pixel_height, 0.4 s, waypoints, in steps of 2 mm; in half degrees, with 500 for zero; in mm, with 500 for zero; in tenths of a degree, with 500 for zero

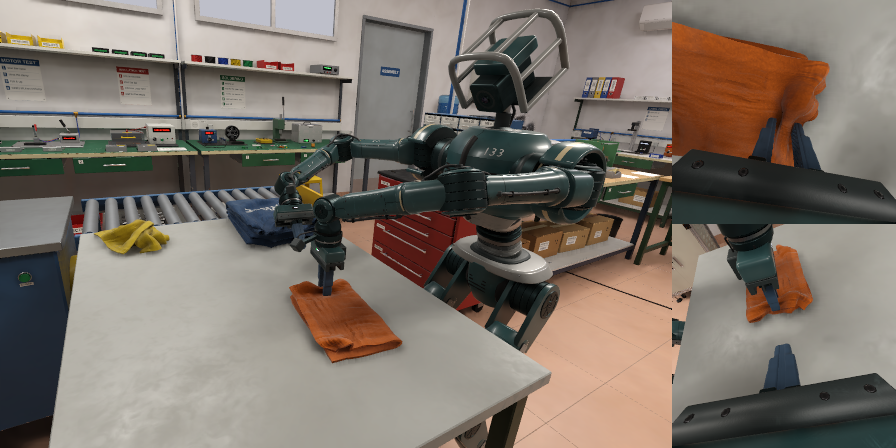R -73 398 961, 31 65 -70, -92 0 -40, 0. L -1 456 822, 0 100 0, -38 0 92, 23. Base. Camera 1274, 2 33 94, 100 -6 0

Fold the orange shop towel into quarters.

R300243438 L325289408500500500492 B500500500
